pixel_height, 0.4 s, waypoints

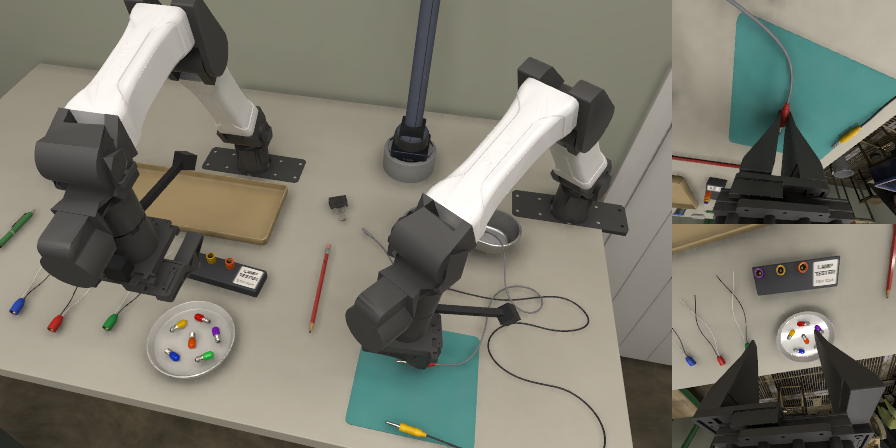R -239 589 473, 4 100 8, 97 -2 -23, 75. L 116 690 366, -12 99 0, -8 -1 -100, 9. Camera 705, -1 74 67, 100 1 0

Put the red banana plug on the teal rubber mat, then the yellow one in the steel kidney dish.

L421364015497499501517
